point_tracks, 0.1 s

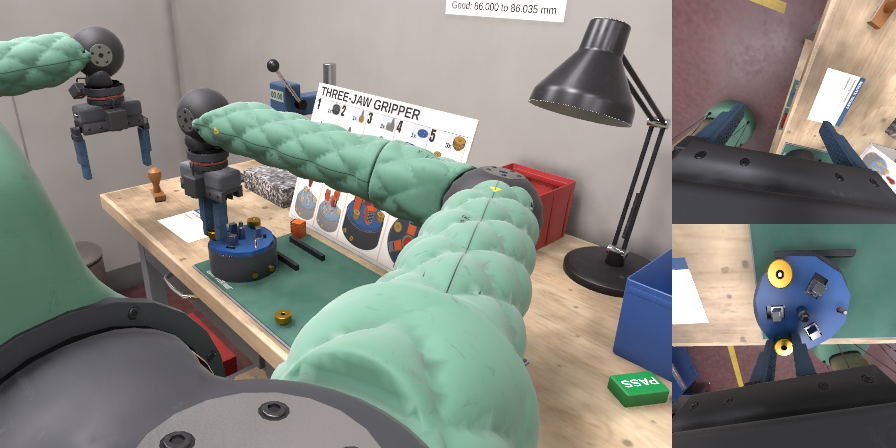R -216 11 997, -1 91 42, 77 27 -58, 22. L -417 -112 1064, 1 91 42, 74 -28 61, 105. Camera 508, 0 -91 -41
0: (208.3, 165.5, 0.947)
1: (206.5, 226.1, 1.009)
2: (221.9, 232.7, 0.985)
10: (105.5, 101.7, 1.014)
11: (147.7, 157.5, 1.102)
12: (83.4, 172.0, 1.026)

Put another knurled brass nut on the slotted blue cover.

0: (208.4, 165.8, 0.948)
1: (213.0, 227.6, 1.006)
2: (215.3, 232.0, 0.989)
10: (105.4, 101.7, 1.014)
11: (147.6, 157.5, 1.102)
12: (83.3, 172.0, 1.026)
